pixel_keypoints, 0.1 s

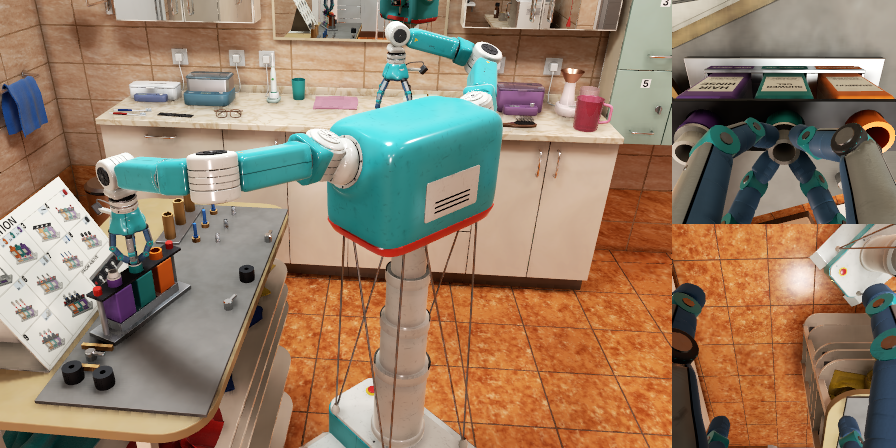R 189 -398 1932, 0 89 46, -78 29 -56, 126, tips 0 -73 123, 72 0 123, 0 72 123, -72 0 123. L -465 77 1367, 0 88 47, -30 -44 84, 14, tips 0 14 122, 14 0 122, 0 -14 122, -14 0 123. Base. Camera 868, 0 -88 -47

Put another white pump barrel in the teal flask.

R559261500572311500540323500i500500500r500500500 L290479500298544498299553502t500501500i501500500m500499500r499500500 B500500500
